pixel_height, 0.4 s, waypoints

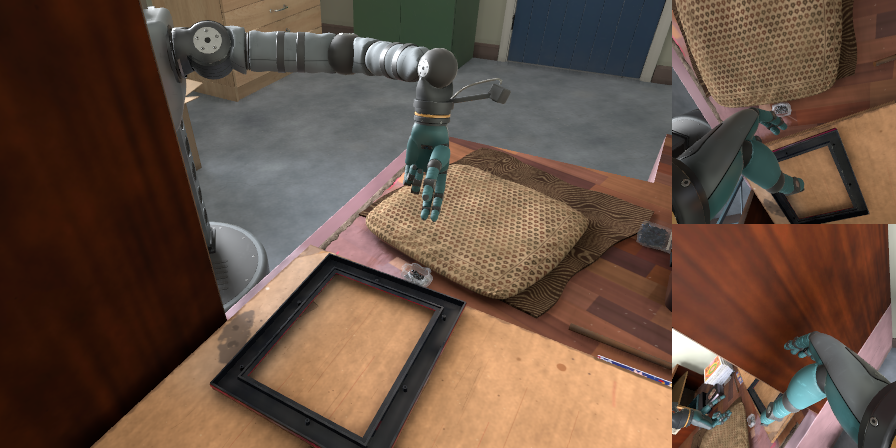R -368 235 625, 93 36 3, -1 11 -99, 96, tips 15 -12 123, 21 106 124, 4 106 125, -13 107 122, -28 104 102. L 136 465 671, -25 59 -77, -18 -81 -56, 80, tips 15 1 124, 24 -94 126, 6 -94 125, -10 -40 66, -21 -39 59. Camera 667, -3 60 80, 100 5 0

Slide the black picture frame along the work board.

R075098432500500500500 L427185230499502501499t500500500i500500500m500500500r499500500l500500500
